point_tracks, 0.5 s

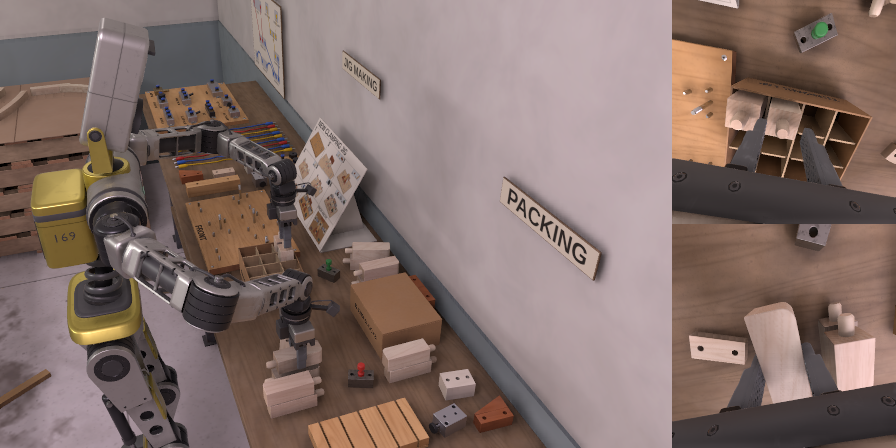R -89 309 1520, -1 85 53, 38 49 -79, 40. L -142 42 1824, 0 85 52, 30 50 -81, 40. Base. Camera 1136, 0 -85 -53
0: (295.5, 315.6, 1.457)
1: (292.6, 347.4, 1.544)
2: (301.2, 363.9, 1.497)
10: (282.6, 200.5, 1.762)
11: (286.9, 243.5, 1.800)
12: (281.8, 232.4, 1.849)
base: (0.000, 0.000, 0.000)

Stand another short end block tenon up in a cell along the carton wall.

0: (299.2, 279.9, 1.449)
1: (291.6, 305.8, 1.547)
2: (289.2, 322.0, 1.510)
10: (262.5, 187.6, 1.685)
11: (272.2, 234.4, 1.694)
12: (277.5, 226.3, 1.749)
